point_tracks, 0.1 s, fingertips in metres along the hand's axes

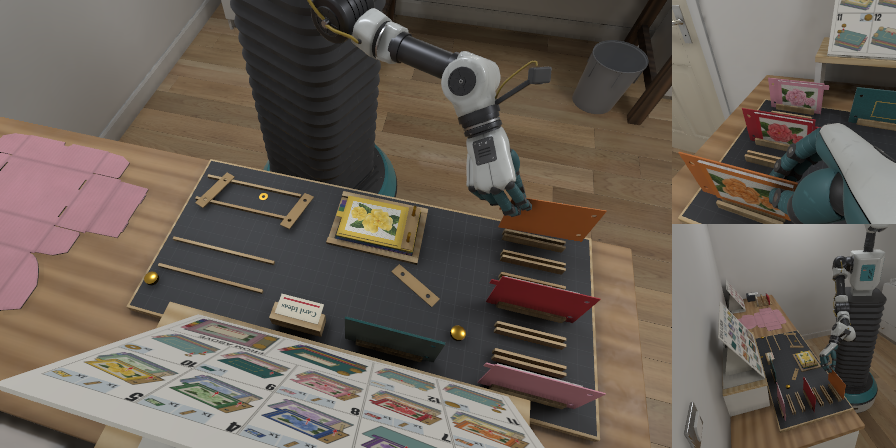R 316 -39 721, 61 57 54, -27 80 -54, 1, tips 15 40 124, 24 56 125, 6 56 125, -10 41 57, -21 41 52. Base. Camera 725, -3 -53 -85
0: (491.1, 153.8, 0.656)
1: (520.1, 195.8, 0.727)
2: (519.6, 205.1, 0.716)
3 thumb: (0.015, 0.040, 0.124)
4 index: (0.024, 0.056, 0.125)
5 middle: (0.006, 0.056, 0.125)
6 ring: (-0.010, 0.041, 0.057)
7 little: (-0.021, 0.041, 0.052)
base: (0.000, 0.000, 0.000)

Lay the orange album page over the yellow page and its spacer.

0: (492.9, 148.9, 0.646)
1: (522.7, 192.1, 0.716)
2: (522.3, 201.1, 0.705)
3 thumb: (0.016, 0.052, 0.121)
4 index: (0.022, 0.050, 0.123)
5 middle: (0.006, 0.050, 0.122)
6 ring: (-0.010, 0.042, 0.056)
